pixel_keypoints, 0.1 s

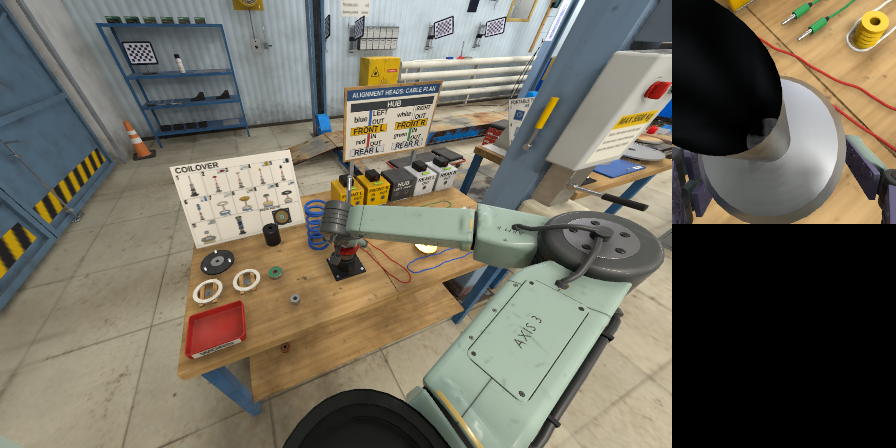R 34 54 706, 13 25 96, 95 25 -19, 91. Base. Head 17 41. Camera 624, 0 -76 -65

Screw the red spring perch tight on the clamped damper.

R517512502492525476527523527 B500500500 E499500
